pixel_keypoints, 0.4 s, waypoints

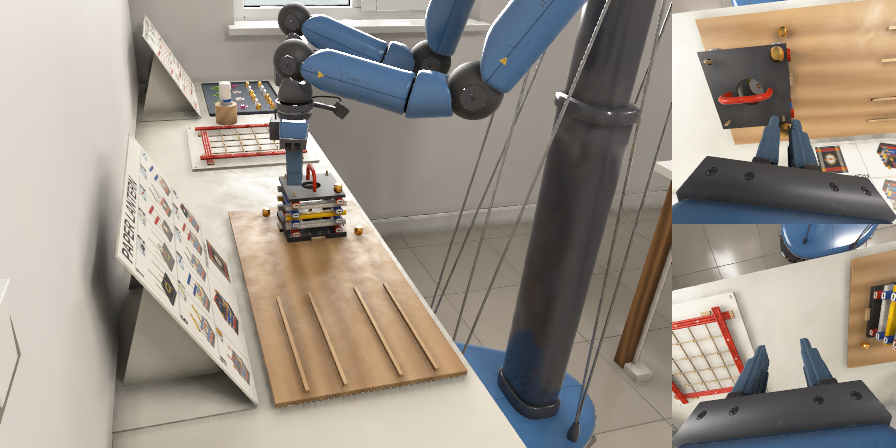R -101 -261 1437, -4 89 46, 26 45 -85, 45. L -81 -93 1160, -3 89 46, -1 46 -89, 17. Base. Camera 611, 3 -88 -47

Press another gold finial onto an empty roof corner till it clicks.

R458264500 L458342502457435505459426500 B500500500
